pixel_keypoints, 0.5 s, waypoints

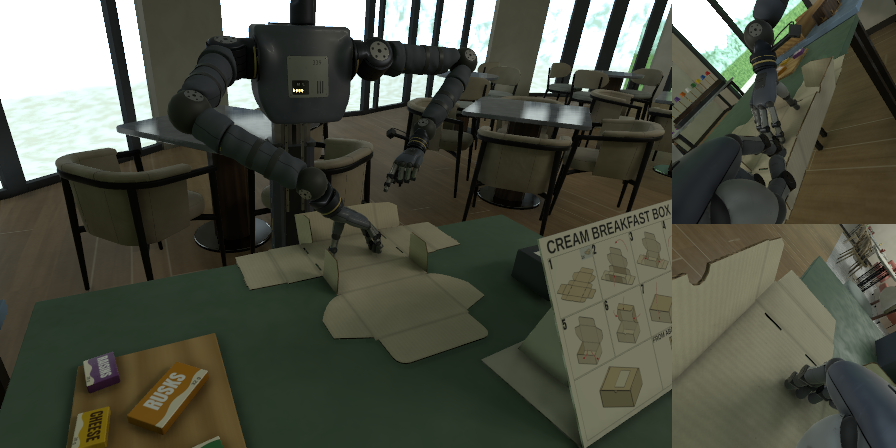R 42 69 1040, 5 94 33, 90 -19 40, 96, tips 14 -14 122, 21 105 124, 4 104 124, -12 107 121, -28 103 103. L 184 -103 1248, -18 97 17, 44 -7 89, 0, tips 32 -78 94, 28 -110 122, 5 -40 64, -10 -37 58, -22 -37 54. Base. Camera 1311, 3 -90 -44

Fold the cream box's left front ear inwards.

R514480506494553505534540506t501503501i501500500m500505502r500500500l500502500 L563408510559464522557466523t501500500i500500500m500500500r500500501l500500500 B500500500
